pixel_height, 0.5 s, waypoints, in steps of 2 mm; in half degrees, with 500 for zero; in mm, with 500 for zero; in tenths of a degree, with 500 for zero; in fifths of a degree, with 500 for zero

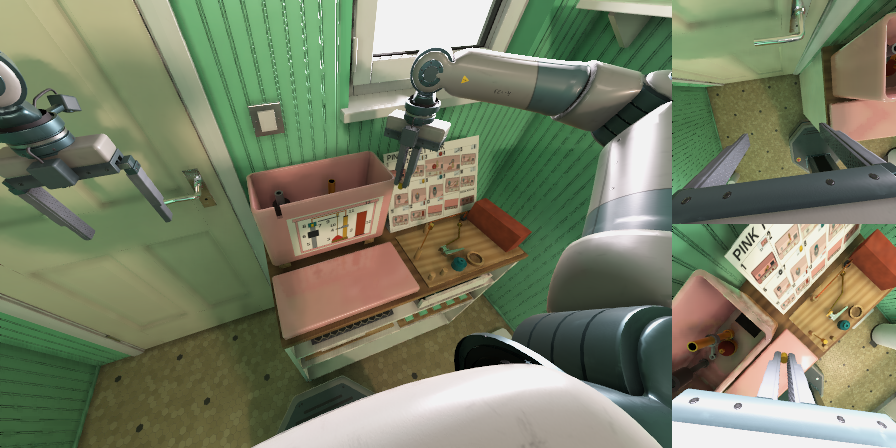R 180 376 492, 1 100 0, 82 -1 -58, 13. L -417 333 300, 0 100 0, 94 0 34, 128. Base. Head -20 48. Camera 1468, 0 75 67, 100 0 0

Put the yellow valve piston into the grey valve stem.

R322157573501479501488 L126222567500500500500 B500500500
